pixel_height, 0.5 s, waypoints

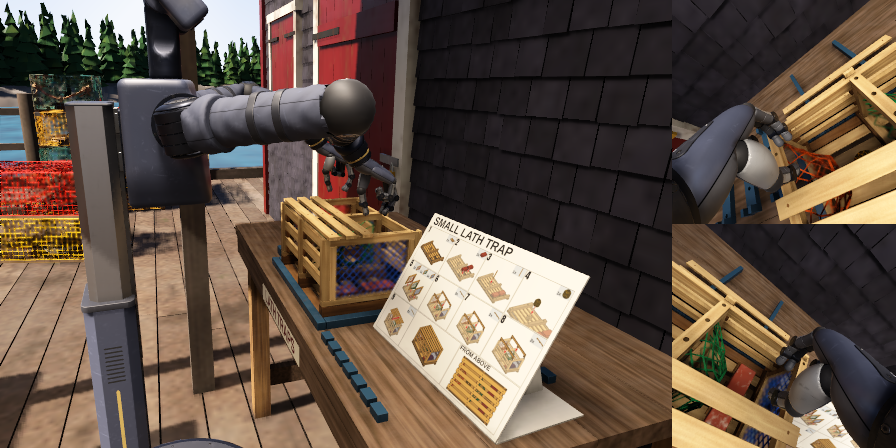R 101 296 1189, -2 100 -1, 93 3 36, 32, tips 15 23 124, 23 71 126, 7 70 125, -10 40 65, -21 39 59. L 9 293 1450, -2 100 -1, -94 -2 -34, 32, tips 15 -24 124, 24 -71 125, 7 -70 126, -10 -41 65, -22 -40 59. Base. Camera 545, 0 27 96, 100 -2 0

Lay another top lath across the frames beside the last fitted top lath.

R382208250500499501501t500499500i500500500m500500500r500500500l500500500 L341187248500499500501t500501500i500500500m500500500r500501500l500500499 B500500500
